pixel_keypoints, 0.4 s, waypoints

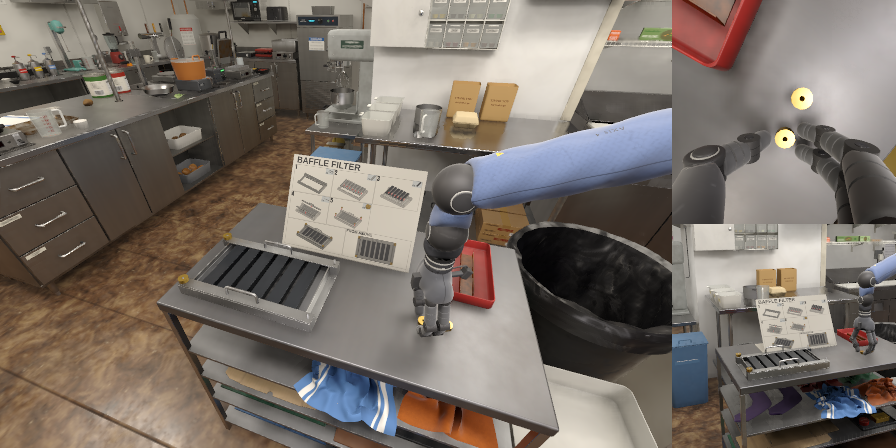R 215 231 723, 0 82 58, 11 57 -81, 31, tips 0 -28 176, 15 26 178, -15 26 178. Head -9 35. Camera 634, 0 -81 -58

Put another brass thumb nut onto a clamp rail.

R595589503582628499589650507t500502500i500498500m500499500
